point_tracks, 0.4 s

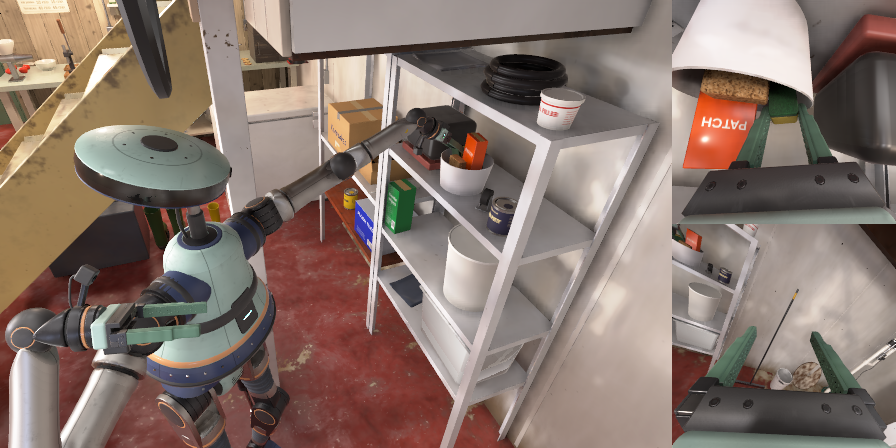R -221 149 652, 98 -4 19, 19 18 -96, 80. L 428 -262 1443, 76 31 57, -45 -38 81, 38. Camera 1938, 1 -81 -59
0: (112.8, 324.0, 0.630)
1: (199.0, 305.8, 0.701)
2: (190.5, 331.3, 0.604)
10: (436.3, 132.8, 1.374)
11: (451.8, 146.0, 1.466)
12: (463.4, 149.9, 1.419)

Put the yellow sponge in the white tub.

0: (112.8, 324.4, 0.630)
1: (199.0, 306.0, 0.701)
2: (190.5, 331.6, 0.604)
10: (436.3, 131.8, 1.372)
11: (449.8, 144.5, 1.472)
12: (465.5, 149.8, 1.408)
